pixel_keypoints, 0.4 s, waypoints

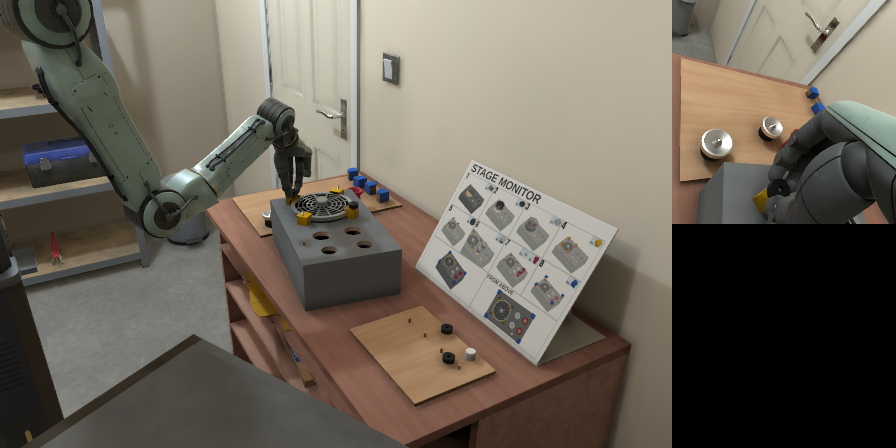R -119 -92 1503, 1 90 44, 26 -43 86, 13, tips 19 39 148, 31 71 150, 8 72 149, -14 50 70. Base. Camera 747, -2 -90 -45

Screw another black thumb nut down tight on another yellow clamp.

R452382500451447506457444495t504527490i497486495m499488494r500501498 B500500500
